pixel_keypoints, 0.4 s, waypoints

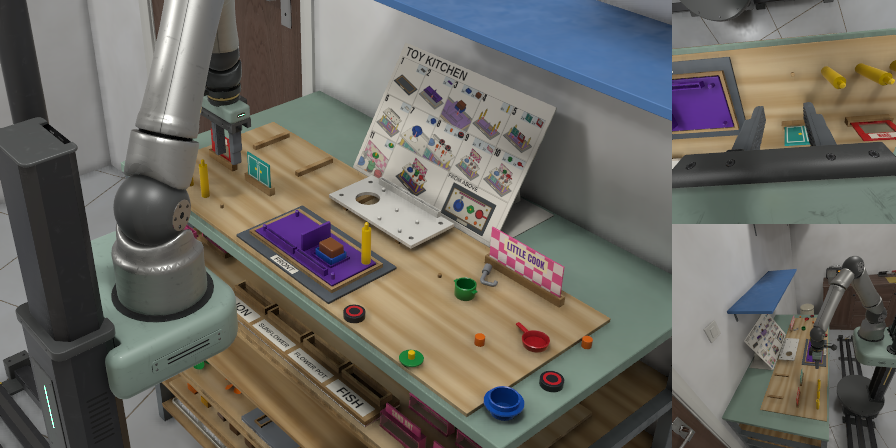R -218 -144 1957, 1 84 55, -65 -41 64, 44. Base. Camera 1094, 0 -84 -55

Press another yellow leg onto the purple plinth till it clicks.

R361303522374390522357374522 B500500500
